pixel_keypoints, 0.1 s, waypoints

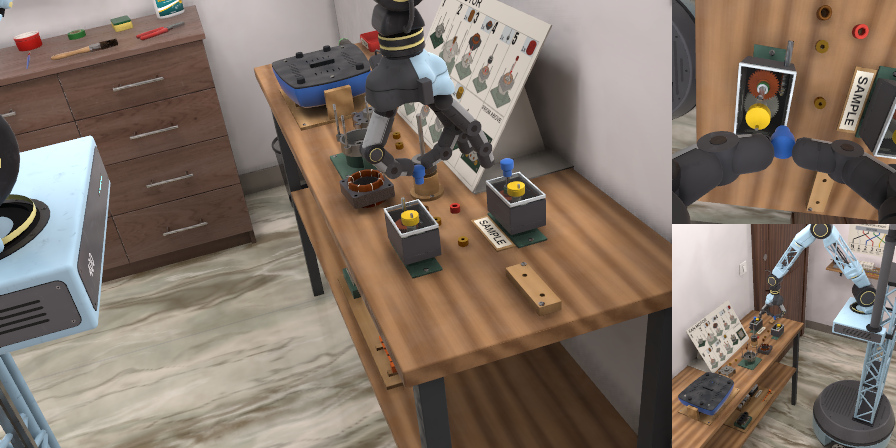R 120 -81 1012, 18 84 51, 92 -32 21, 12, tips 0 -19 158, 30 95 176, 0 16 160, -30 95 176. Camera 615, -16 -84 -51

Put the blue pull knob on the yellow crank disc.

R560307511564424513576419509t500503498i500500500m500495498r500500500
